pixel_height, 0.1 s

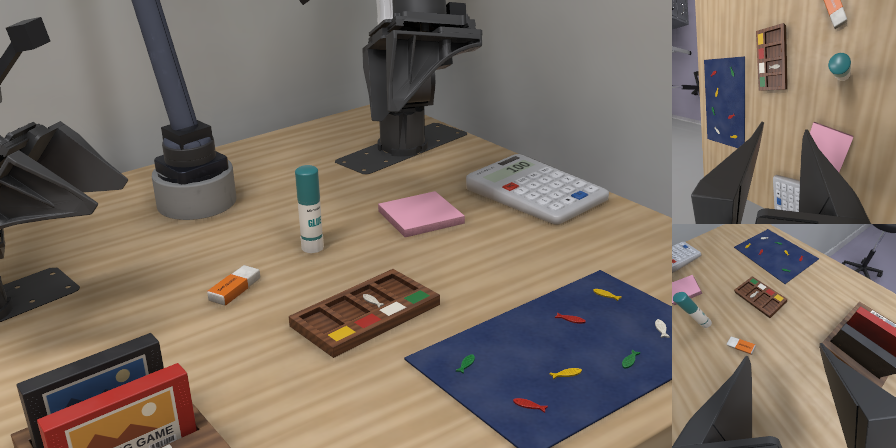R -228 313 708, 77 61 -17, -9 -16 -98, 75. L 33 310 877, -1 85 -53, -34 49 80, 43. Camera 468, -3 45 89, 100 6 0

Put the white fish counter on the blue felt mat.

R099188156 L380112157504509487496
